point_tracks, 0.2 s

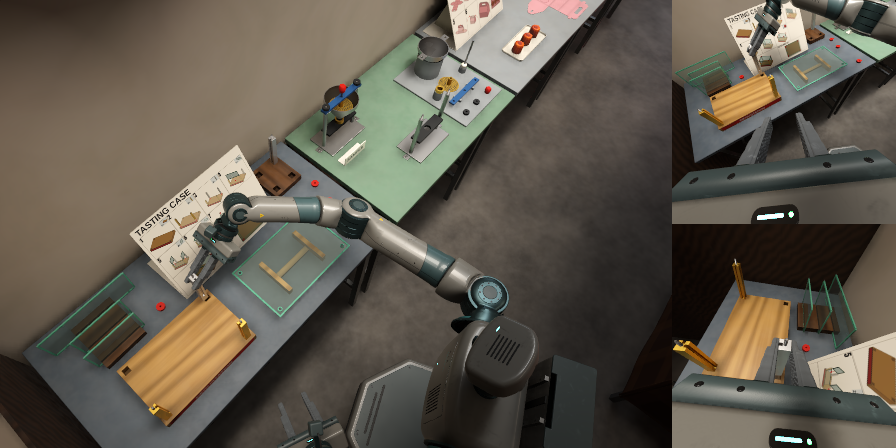R -406 165 1314, -54 80 25, -75 -60 28, 20. L -95 408 1044, -35 -23 91, 90 -35 26, 45. Base. Camera 1437, 6 -48 -87
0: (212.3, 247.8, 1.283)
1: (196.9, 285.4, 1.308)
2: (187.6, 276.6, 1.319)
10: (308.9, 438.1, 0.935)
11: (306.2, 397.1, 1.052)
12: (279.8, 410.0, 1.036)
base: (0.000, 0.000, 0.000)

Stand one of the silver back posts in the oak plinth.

0: (212.7, 248.1, 1.285)
1: (194.9, 283.4, 1.313)
2: (190.3, 279.0, 1.319)
10: (308.9, 438.1, 0.935)
11: (306.3, 397.1, 1.052)
12: (279.8, 410.0, 1.036)
